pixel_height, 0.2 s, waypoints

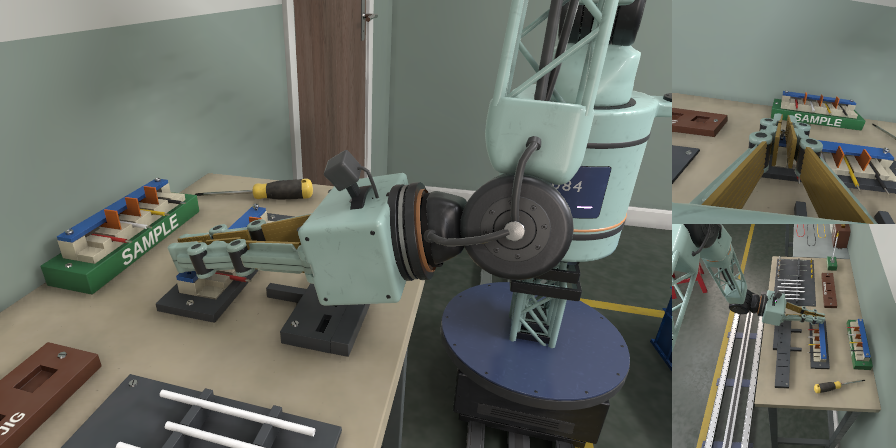R -163 271 463, -93 24 29, 30 0 95, 8. Base. Camera 336, -1 46 89, 100 2 0

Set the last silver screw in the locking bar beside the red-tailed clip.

R195253062499501501498 B500500500
